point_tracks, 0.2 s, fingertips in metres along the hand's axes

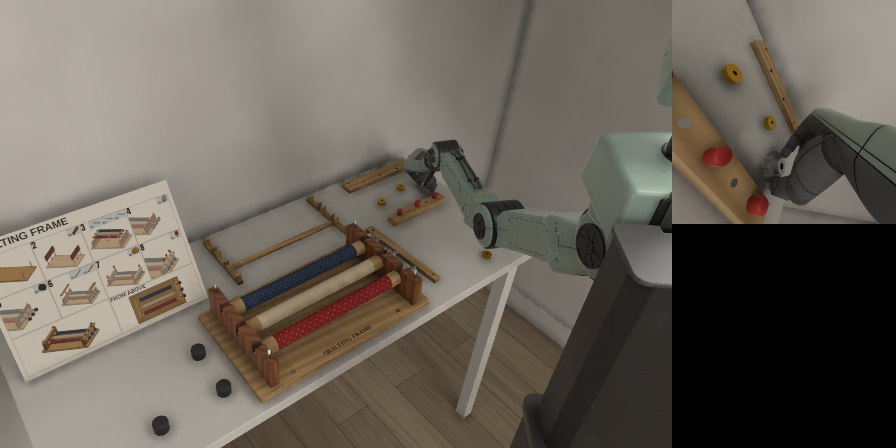R 272 -124 1794, 34 47 82, -66 -50 56, 20, tips 19 29 149, 20 84 150, 8 52 89, -13 49 80. Base. Camera 1871, 4 -77 -63
0: (414.7, 160.7, 1.696)
1: (428.5, 185.5, 1.783)
2: (418.8, 179.4, 1.805)
3 thumb: (0.019, 0.029, 0.149)
4 index: (0.020, 0.084, 0.150)
5 middle: (0.008, 0.052, 0.089)
6 ring: (-0.013, 0.049, 0.080)
base: (0.000, 0.000, 0.000)

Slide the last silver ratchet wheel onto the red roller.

0: (414.9, 160.7, 1.696)
1: (428.6, 185.5, 1.783)
2: (419.0, 179.5, 1.805)
3 thumb: (0.019, 0.031, 0.149)
4 index: (0.020, 0.082, 0.150)
5 middle: (0.008, 0.053, 0.089)
